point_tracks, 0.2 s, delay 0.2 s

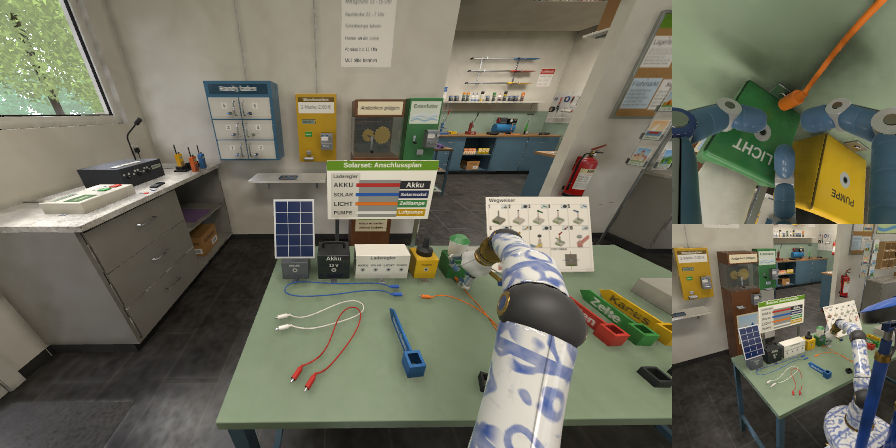R 452 183 812, -1 54 84, -99 12 -9, 30, tips 0 -23 133, 20 11 133, -20 12 133. Base. Camera 1331, 0 -90 -45
0: (477.6, 260.4, 0.711)
1: (466.1, 272.5, 0.815)
2: (453.0, 274.5, 0.810)
3: (0.000, -0.023, 0.133)
4: (0.020, 0.011, 0.133)
5: (-0.020, 0.012, 0.133)
base: (0.000, 0.000, 0.000)

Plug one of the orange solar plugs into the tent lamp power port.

0: (479.5, 261.8, 0.704)
1: (467.5, 273.9, 0.807)
2: (454.5, 275.9, 0.803)
3: (0.000, -0.022, 0.133)
4: (0.020, 0.012, 0.133)
5: (-0.020, 0.011, 0.133)
